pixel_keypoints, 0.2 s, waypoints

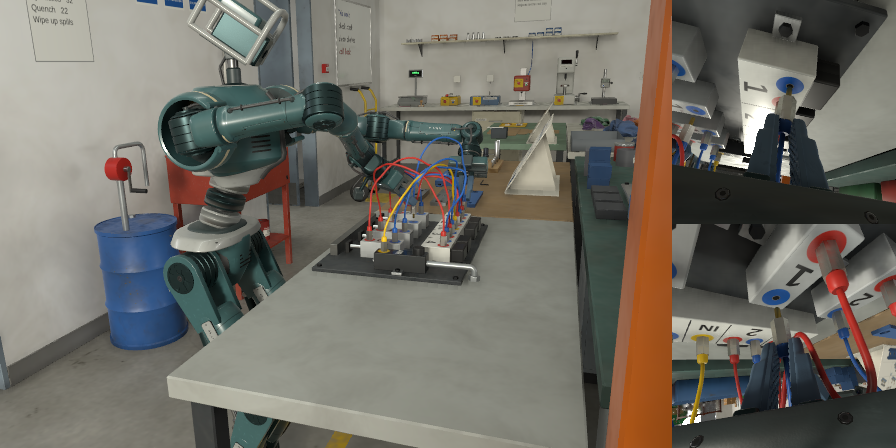R 207 -65 1589, 69 57 45, -40 -22 89, 11. L 371 -81 1661, -19 92 -35, 94 6 -35, 11. Base. Camera 469, -3 -97 -26

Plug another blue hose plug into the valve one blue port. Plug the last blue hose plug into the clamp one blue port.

R545424500575464503571462497 L631408502630462503623462501 B500500500
